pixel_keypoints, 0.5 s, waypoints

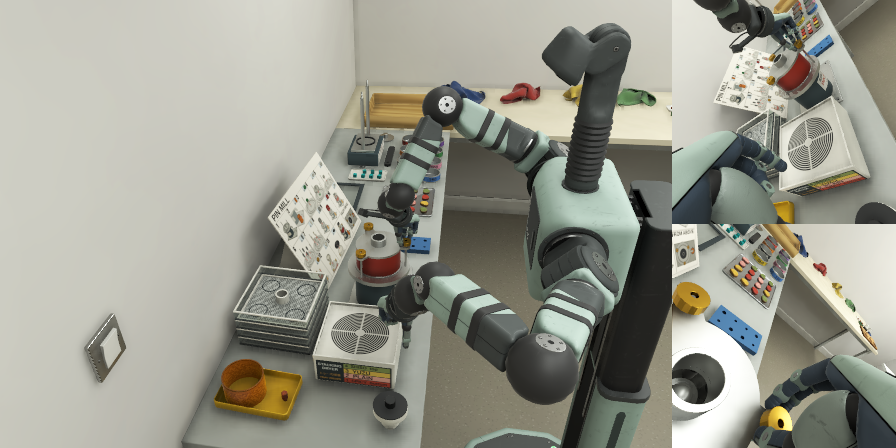R 186 44 1561, 5 83 56, 53 -50 69, 16, tips 13 24 104, 20 49 105, 6 57 105, -9 36 46. L 126 216 1161, 5 83 55, 31 51 -80, 41, tips 13 -2 104, 12 -76 106, 5 -37 63, -8 -34 56. Base. Camera 1118, -5 -83 -55

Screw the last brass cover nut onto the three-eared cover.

R567467498564530495570516500t500498500i500502500m500502500r500500500 L561589500567670502556643498t500500500i500501500m500500501r500500499 B500500500
